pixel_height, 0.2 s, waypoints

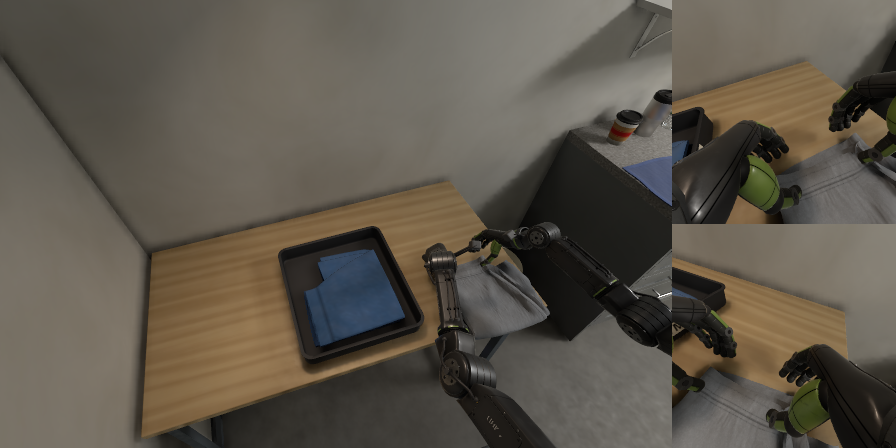R 429 963 696, -39 91 -18, -30 6 95, 47, tips 15 16 124, 21 78 126, 4 78 126, -12 78 121, -28 80 109. L 322 962 661, 44 90 6, 26 -6 -96, 47, tips 15 -16 124, 21 -78 125, 4 -78 125, -12 -78 121, -27 -80 109. Base. Camera 1029, -3 75 66, 100 4 0

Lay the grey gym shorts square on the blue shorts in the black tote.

R478253075498500500501t500500500i500500499m500501500l500500500 L447263076498500499501t500501500i500500500m500499500r500500500l500500500 B500500500
